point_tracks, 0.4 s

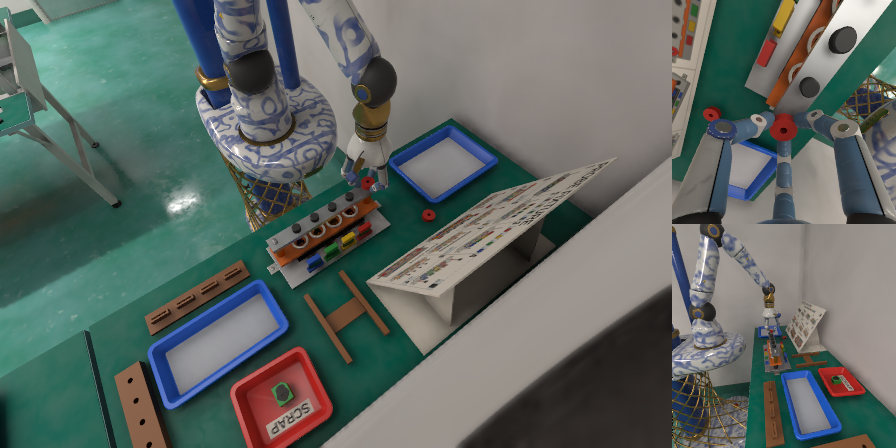R 73 -98 713, 5 52 85, -58 -68 45, 26, tips 0 -21 146, 18 11 145, -18 11 146. Base. Camera 678, -5 -53 -85
0: (369.1, 142.1, 0.611)
1: (373.1, 187.0, 0.703)
2: (360.6, 174.8, 0.723)
3: (0.000, -0.021, 0.146)
4: (0.018, 0.011, 0.145)
5: (-0.018, 0.011, 0.146)
base: (0.000, 0.000, 0.000)

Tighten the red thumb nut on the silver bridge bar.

0: (368.6, 142.0, 0.610)
1: (367.6, 185.9, 0.704)
2: (365.4, 175.5, 0.720)
3: (0.000, -0.010, 0.142)
4: (0.008, 0.005, 0.141)
5: (-0.006, 0.003, 0.140)
